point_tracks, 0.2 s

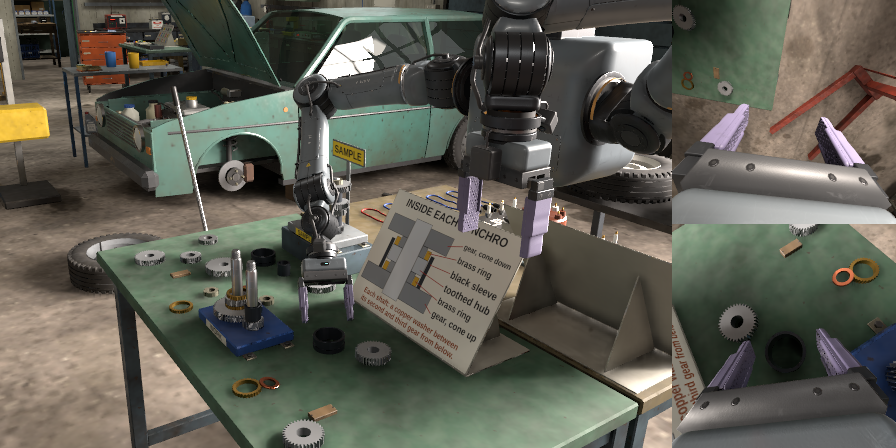R -18 196 1391, 9 94 -33, -99 4 -15, 86. L 204 12 816, -1 94 34, 56 29 -78, 94. Base. Camera 732, 1 -94 -34
0: (322.1, 260.7, 1.430)
1: (351.0, 313.0, 1.399)
2: (301.8, 316.0, 1.383)
10: (507.1, 138.2, 0.776)
11: (533.3, 246.6, 0.772)
12: (464.9, 219.4, 0.861)
base: (0.000, 0.000, 0.000)

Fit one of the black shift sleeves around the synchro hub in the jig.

0: (321.5, 266.0, 1.430)
1: (352.5, 317.5, 1.402)
2: (303.9, 322.1, 1.379)
10: (507.2, 138.2, 0.776)
11: (533.3, 246.7, 0.772)
12: (464.9, 219.3, 0.861)
